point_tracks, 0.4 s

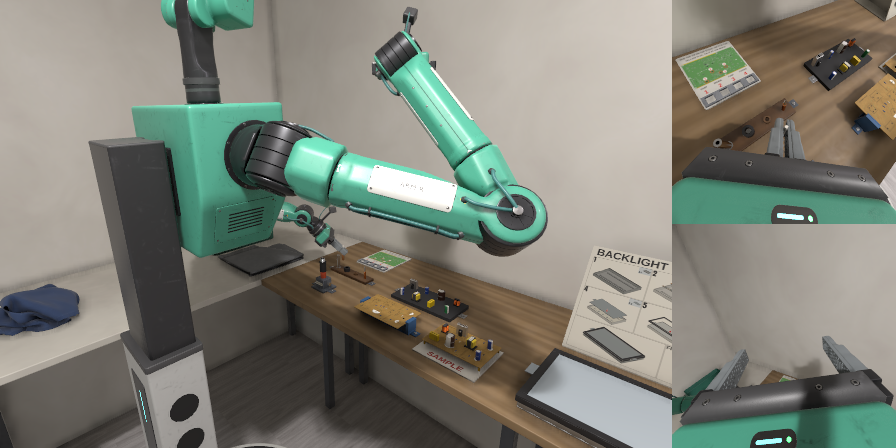R 169 -369 941, 24 -24 94, 97 5 -23, 110. L 30 105 1496, 73 66 19, -4 32 -95, 4. Base. Camera 690, -3 -95 -31
0: (400.7, 63.7, 0.828)
1: (377.9, 72.1, 0.956)
2: (432.1, 69.9, 0.926)
10: (320.0, 229.9, 1.474)
11: (342.8, 251.4, 1.485)
12: (343.0, 249.1, 1.508)
base: (0.000, 0.000, 0.000)

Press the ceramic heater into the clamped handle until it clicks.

0: (400.6, 63.7, 0.828)
1: (377.8, 72.1, 0.956)
2: (432.1, 69.9, 0.926)
10: (303.3, 224.7, 1.426)
11: (327.1, 246.8, 1.438)
12: (327.4, 244.8, 1.458)
